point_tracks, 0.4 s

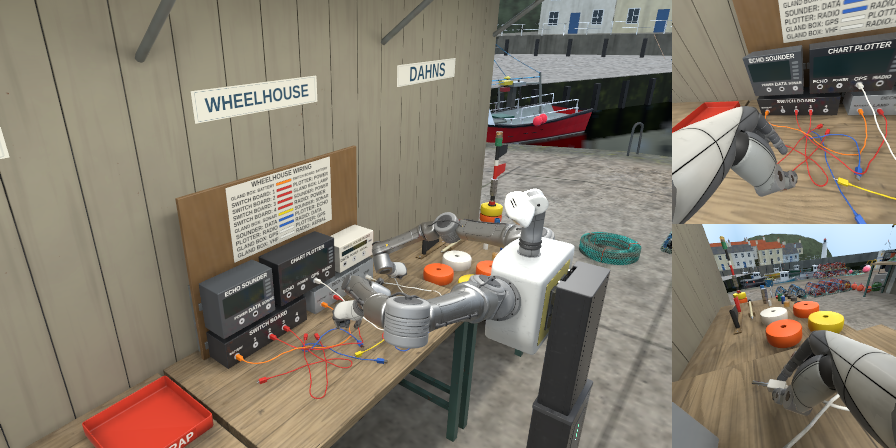R 277 247 2291, -15 48 87, 96 -13 23, 2, tips 16 37 134, 18 62 135, 7 48 69, -11 45 61. L 45 335 1582, 14 68 72, 96 7 -26, 16, tips 15 -28 134, 16 -74 136, 6 -47 80, -11 -43 71. Base. Camera 1168, -3 -92 -38
0: (398.5, 263.9, 2.187)
1: (389.8, 274.2, 2.288)
2: (394.1, 273.5, 2.293)
3: (0.016, 0.037, 0.134)
4: (0.018, 0.062, 0.135)
5: (0.007, 0.048, 0.069)
6: (-0.011, 0.045, 0.061)
10: (343.8, 303.0, 1.495)
11: (353.6, 323.6, 1.577)
12: (343.2, 322.2, 1.586)
13: (0.015, -0.028, 0.134)
14: (0.016, -0.074, 0.136)
15: (0.006, -0.047, 0.080)
16: (-0.011, -0.043, 0.071)
base: (0.000, 0.000, 0.000)

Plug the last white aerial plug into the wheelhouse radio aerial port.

0: (405.2, 261.6, 2.140)
1: (394.6, 272.6, 2.238)
2: (398.4, 271.7, 2.245)
3: (0.018, 0.056, 0.127)
4: (0.020, 0.043, 0.127)
5: (0.007, 0.049, 0.068)
6: (-0.011, 0.047, 0.060)
14: (0.016, -0.074, 0.135)
